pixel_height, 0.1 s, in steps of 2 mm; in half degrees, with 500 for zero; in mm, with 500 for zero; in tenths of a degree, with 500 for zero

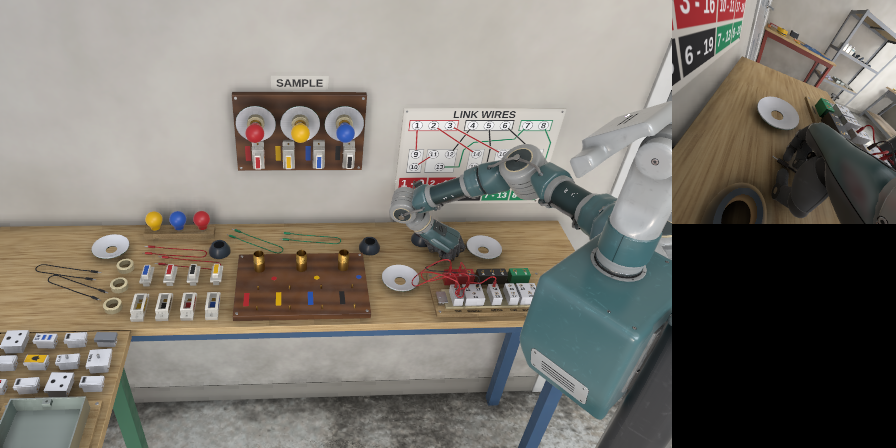R 335 1070 1213, 15 98 16, 95 -9 -29, 4, tips 18 33 106, 18 61 108, 6 43 74, -10 40 66, -22 39 60. Base. Camera 1916, 2 63 78, 100 -3 0

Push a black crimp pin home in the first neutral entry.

R444253423500500500496t500503500i501495500m500500500r500500499l500500500 B500500500
